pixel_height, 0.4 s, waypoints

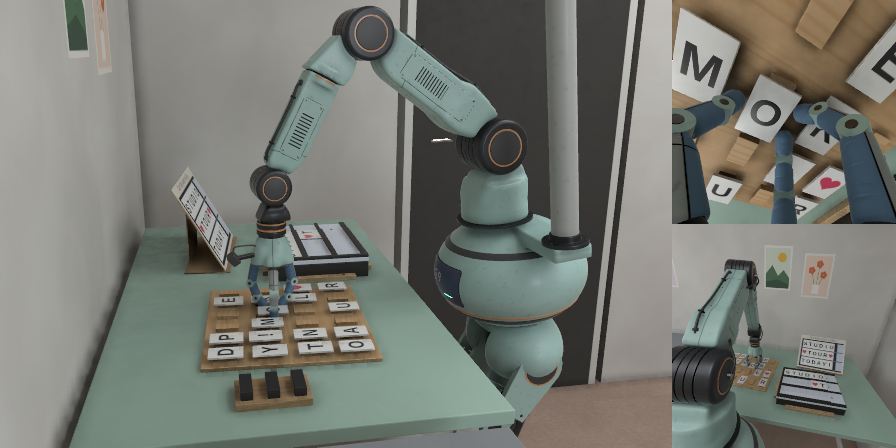R -131 516 1285, -1 100 0, -14 0 99, 42, tips 0 -49 146, 17 9 147, -17 10 146. Base. Camera 541, 0 26 97, 100 0 0

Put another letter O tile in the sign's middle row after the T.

R273303023500499500499t500503500i500500500m500500500 B500500500
